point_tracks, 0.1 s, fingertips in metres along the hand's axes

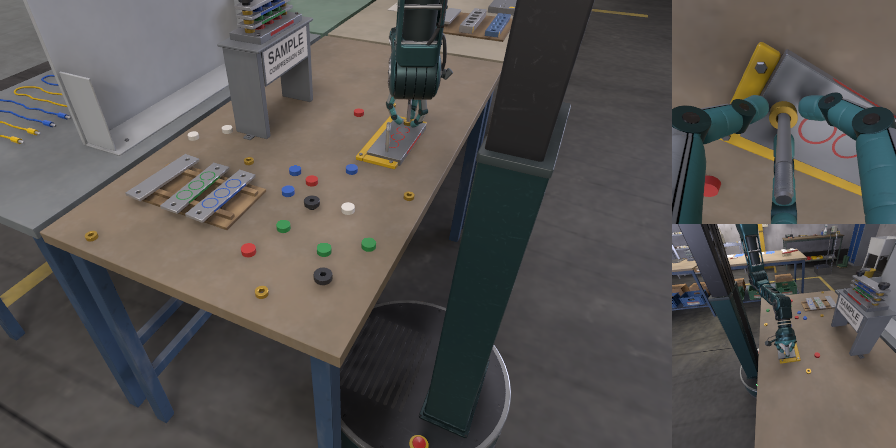R 194 -283 1264, 2 76 65, -44 59 -67, 29, tips 0 -23 152, 19 11 152, -19 11 152. Base. Camera 1442, -2 -76 -65
0: (411.1, 74.3, 1.185)
1: (410.4, 113.5, 1.280)
2: (404.2, 121.5, 1.247)
3 thumb: (0.000, -0.023, 0.152)
4 index: (0.019, 0.011, 0.152)
5 middle: (-0.019, 0.011, 0.152)
base: (0.000, 0.000, 0.000)

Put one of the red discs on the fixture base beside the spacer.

0: (411.5, 70.5, 1.179)
1: (410.8, 110.0, 1.274)
2: (404.4, 118.3, 1.240)
3 thumb: (0.000, -0.024, 0.152)
4 index: (0.021, 0.012, 0.152)
5 middle: (-0.021, 0.012, 0.152)
